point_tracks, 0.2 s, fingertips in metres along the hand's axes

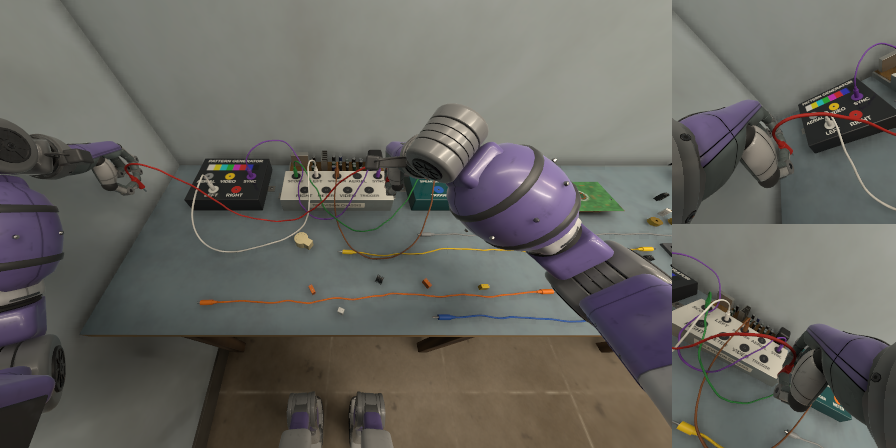R 115 -85 491, -3 51 86, 4 -86 51, 1, tips 18 35 106, 18 57 108, 7 45 62, -10 43 56. L -434 -85 490, 2 51 86, 20 84 -50, 1, tips 18 -35 106, 19 -57 108, 7 -45 62, -11 -43 56. Base. Head 0 55. Camera 1325, 0 -57 -82
0: (403.0, 138.4, 0.388)
1: (387.6, 188.0, 0.486)
2: (386.9, 180.7, 0.496)
3 thumb: (0.018, 0.035, 0.106)
4 index: (0.018, 0.057, 0.108)
5 middle: (0.007, 0.045, 0.062)
6 ring: (-0.010, 0.043, 0.056)
10: (82.1, 138.4, 0.387)
11: (135.6, 187.7, 0.485)
12: (137.9, 180.6, 0.495)
13 thumb: (0.018, -0.035, 0.106)
14 index: (0.019, -0.057, 0.108)
15 middle: (0.007, -0.045, 0.062)
16 ring: (-0.011, -0.043, 0.056)
base: (0.000, 0.000, 0.000)
head: (0.001, 0.960)

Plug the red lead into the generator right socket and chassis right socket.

0: (371.7, 144.4, 0.376)
1: (362.2, 192.0, 0.476)
2: (361.6, 184.5, 0.486)
3 thumb: (0.018, 0.040, 0.104)
4 index: (0.019, 0.053, 0.106)
5 middle: (0.007, 0.044, 0.063)
10: (78.9, 144.4, 0.375)
11: (136.3, 191.6, 0.476)
12: (138.2, 184.2, 0.486)
13 thumb: (0.019, -0.042, 0.103)
14 index: (0.020, -0.051, 0.104)
15 middle: (0.007, -0.045, 0.063)
16 ring: (-0.010, -0.043, 0.056)
